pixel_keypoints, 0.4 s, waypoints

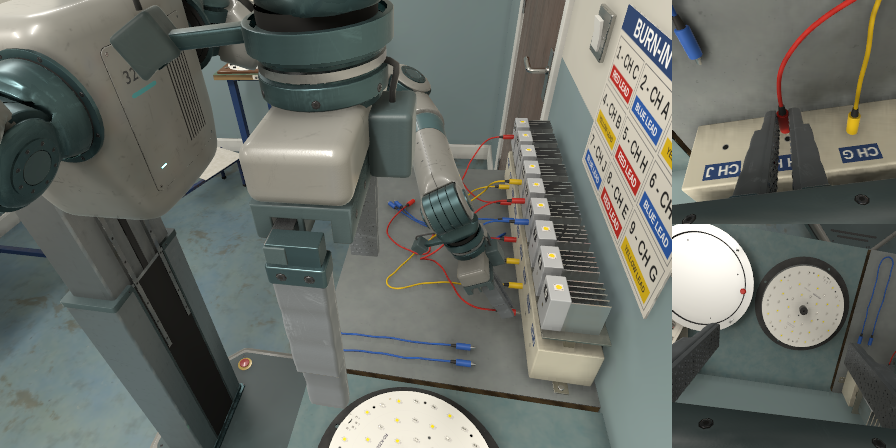R 10 59 321, 9 78 62, 21 -63 75, 128. L 325 161 827, 55 72 43, 23 -62 75, 11. Base. Camera 720, -9 -78 -62

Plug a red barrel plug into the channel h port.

R498411501490754500528520501 L646561497670618493671630503 B500500500
